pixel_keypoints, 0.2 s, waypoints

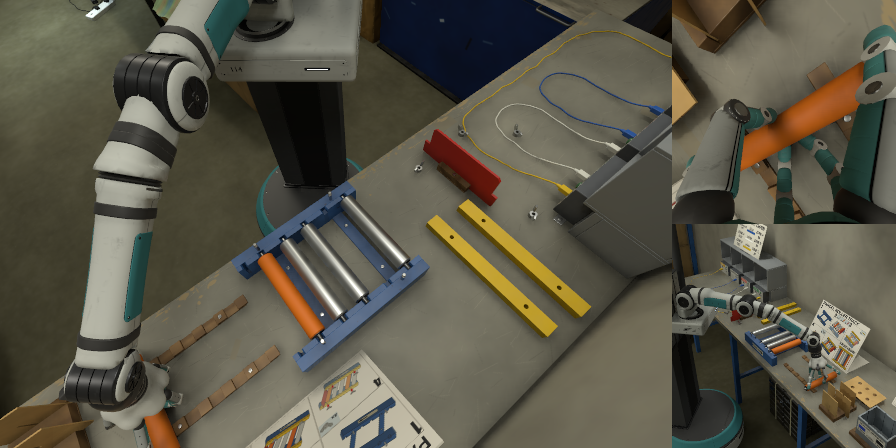R -373 362 626, -20 60 77, 77 -39 51, 36, tips 0 -27 146, 110 -35 132, 14 21 146, -14 21 146, -109 -36 132. Camera 721, -7 -44 -90

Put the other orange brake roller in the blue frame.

R291749471299777481321756470t500518491i494502505m492486492r508486492l506502505
